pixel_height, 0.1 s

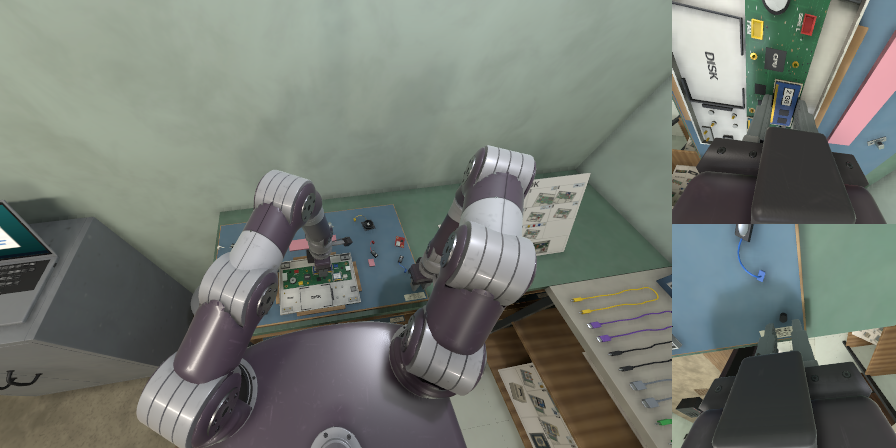R 270 797 321, 0 100 0, 99 0 16, 24. L -47 816 392, 0 100 1, -15 -1 99, 34. Base. Camera 850, 0 81 58, 100 0 0

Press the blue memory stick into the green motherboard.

R418284053 L322266038500500500499 B500500500
